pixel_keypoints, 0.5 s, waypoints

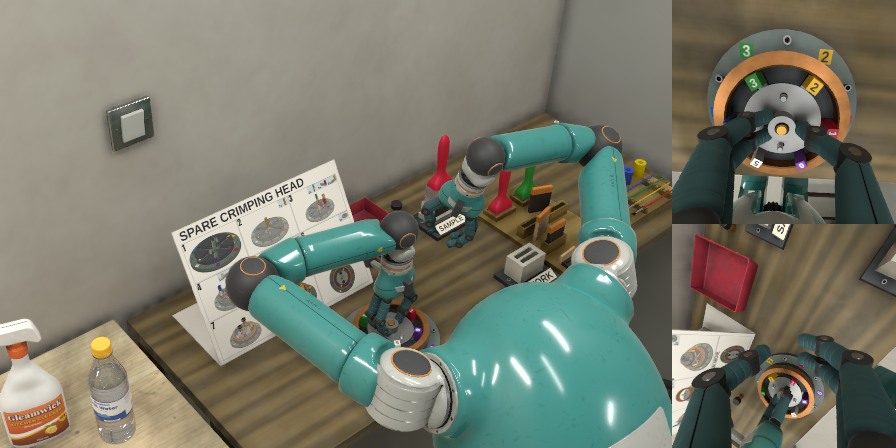R 217 18 1915, -25 61 76, 89 45 -7, 30, tips 0 -24 145, 12 23 147, -12 23 146. L 111 194 1873, -2 78 63, 76 -40 52, 23, tips 0 20 145, 12 -20 146, -12 -20 147. Base. Camera 2172, 2 -78 -63

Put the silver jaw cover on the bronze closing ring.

R626456500593502500617521500t500499500i500500500m500500500 L558569495566626498543648492t500511500i500489500m500489500 B500500500
